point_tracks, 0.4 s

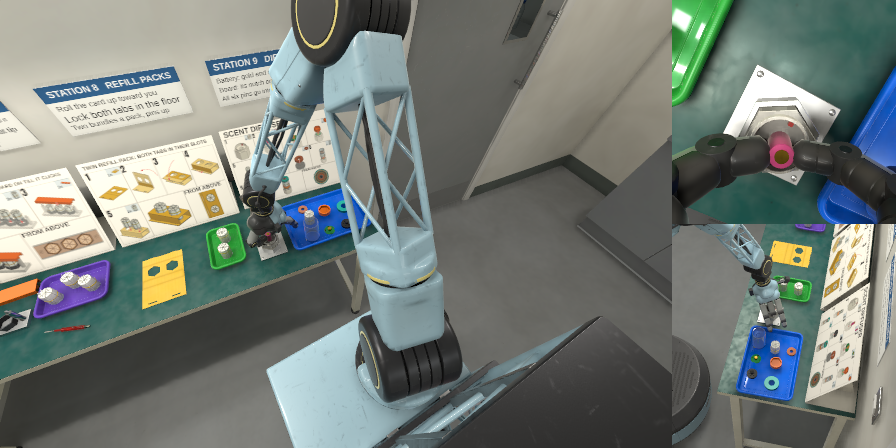R -231 41 962, -12 48 87, 66 -61 43, 13, tips 0 -21 158, 30 95 176, 0 15 160, -30 95 176. Camera 845, 0 -62 -79
0: (264.6, 217.7, 0.858)
1: (264.3, 237.8, 0.955)
2: (271.6, 231.8, 0.969)
3: (0.000, -0.021, 0.158)
4: (0.030, 0.095, 0.176)
5: (0.000, 0.015, 0.160)
6: (-0.030, 0.095, 0.176)

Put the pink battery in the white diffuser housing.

0: (264.6, 217.9, 0.859)
1: (264.0, 238.3, 0.955)
2: (272.0, 231.8, 0.971)
3: (0.000, -0.023, 0.158)
4: (0.030, 0.096, 0.176)
5: (0.000, 0.016, 0.160)
